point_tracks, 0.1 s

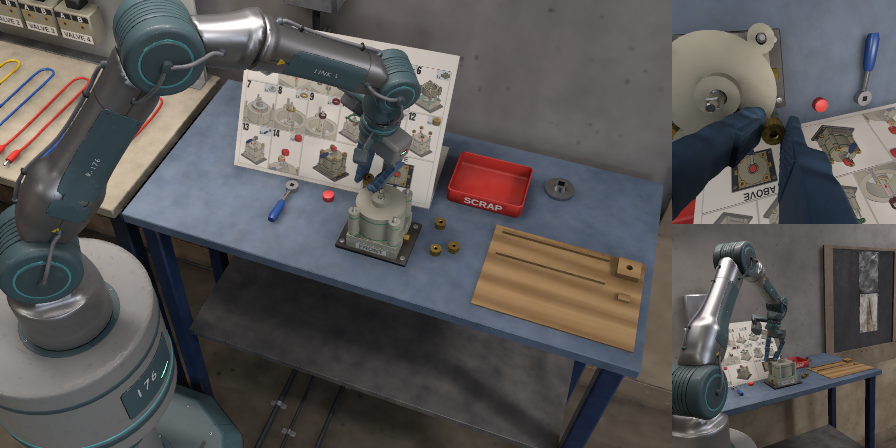R 53 -90 1348, -15 55 82, -72 -63 29, 19. Base. Camera 1055, -1 -67 -75
0: (376.0, 132.6, 1.249)
1: (371.2, 181.1, 1.342)
2: (356.0, 168.3, 1.353)
base: (0.000, 0.000, 0.000)

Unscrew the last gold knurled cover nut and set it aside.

0: (378.0, 130.0, 1.253)
1: (367.4, 177.6, 1.345)
2: (357.2, 174.3, 1.345)
